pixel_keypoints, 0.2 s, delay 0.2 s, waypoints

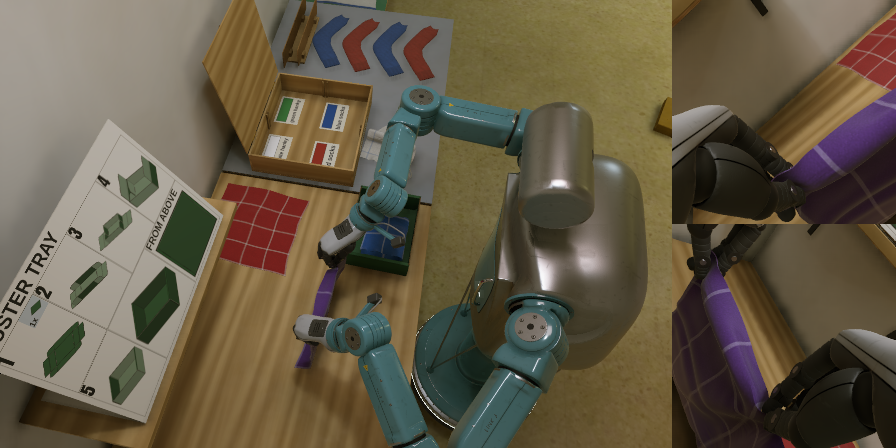R -1 85 1167, -5 53 85, -94 25 -22, 0, tips 16 46 123, 22 55 126, 4 48 123. L -48 245 1087, -3 45 89, 97 24 -9, 0, tips 17 -47 124, 21 -55 127, 5 -40 122. Base. Camera 1256, 0 -52 -85

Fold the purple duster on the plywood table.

R511522509511558508503562509t502522489i497480491m500494497 L487652510493676509481671510t501474487i497525488m500504497 B499500500
